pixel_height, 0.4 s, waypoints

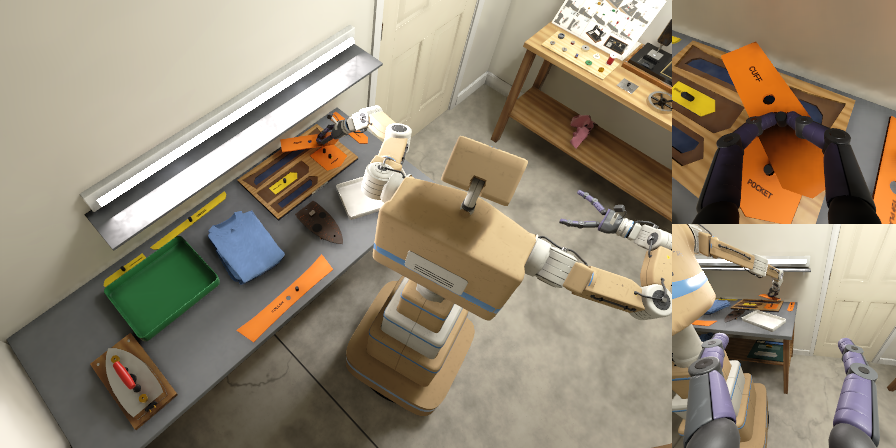R 784 1352 876, -78 17 60, 61 4 79, 126, tips 0 -74 146, 0 74 147. L -75 1586 1390, -73 65 21, 30 3 95, 7, tips 0 9 145, 0 -15 146. Base. Camera 1684, 0 86 52, 100 0 0

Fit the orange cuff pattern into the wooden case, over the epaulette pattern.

R572206332 L298159074500450500493t500479489i500534481 B500500500
